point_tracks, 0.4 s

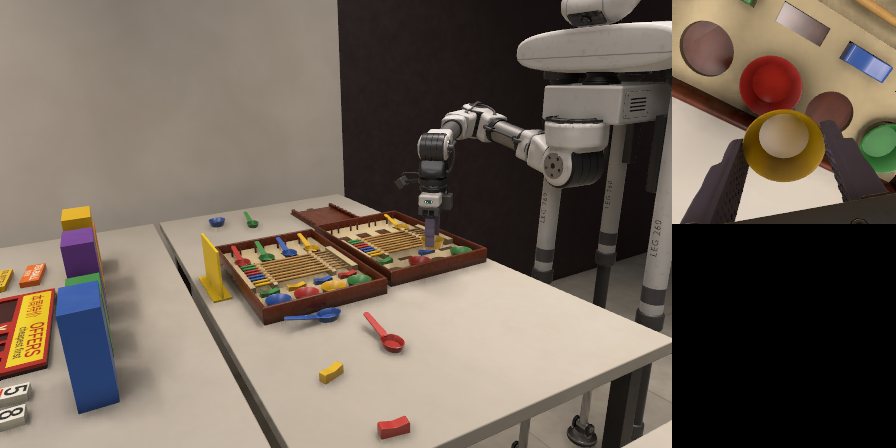R 237 34 1214, 4 95 30, 37 -29 88, 55. Base. Camera 492, -4 -95 -30
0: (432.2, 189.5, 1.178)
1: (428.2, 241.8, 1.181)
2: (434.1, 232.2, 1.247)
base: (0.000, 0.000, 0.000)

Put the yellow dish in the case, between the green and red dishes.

0: (440.1, 193.2, 1.217)
1: (436.8, 243.4, 1.223)
2: (441.5, 234.9, 1.282)
